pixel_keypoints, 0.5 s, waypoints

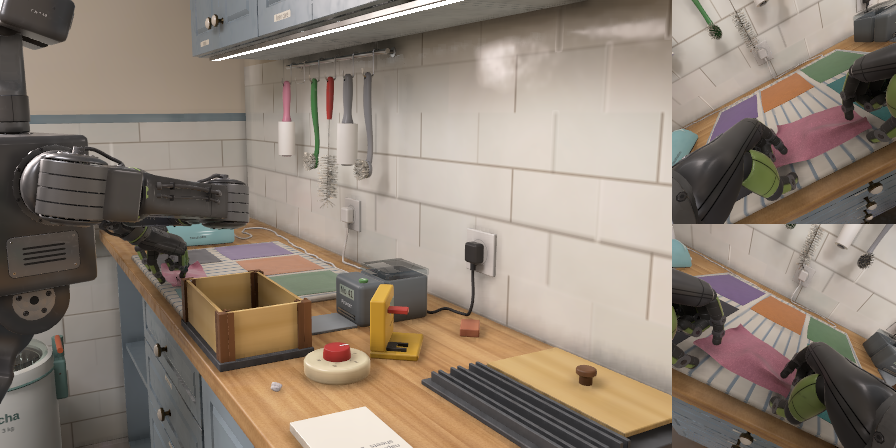R -375 118 1505, 2 90 44, 89 -22 40, 18, tips 15 24 124, 15 70 125, 6 43 74, -10 40 66, -21 39 60. L -435 98 1622, 24 97 1, -89 23 -40, 18, tips 15 -24 124, 15 -70 125, 6 -43 74, -10 -40 66, -21 -39 59. Base. Camera 406, -1 -99 -17

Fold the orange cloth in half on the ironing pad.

R331487499326562496346554499t500493500i500507500m500500500r500500500l500500500 L315470500316544497335539500t500507500i500493500m500500501r500501499l500500500 B500500500
